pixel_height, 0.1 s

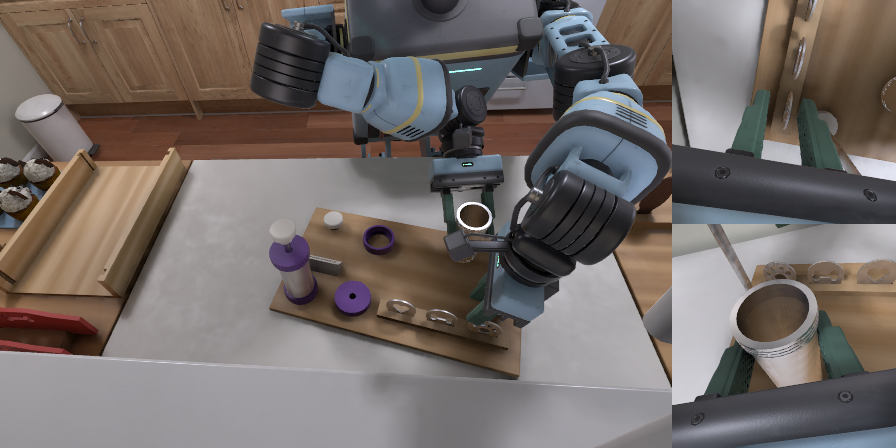R 174 522 399, 0 52 -85, -100 1 0, 49. L 151 502 254, -23 97 7, 32 1 95, 26. Base. Camera 628, -7 77 64, 100 9 0

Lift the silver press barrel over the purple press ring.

R470231101489489499491 L478305126
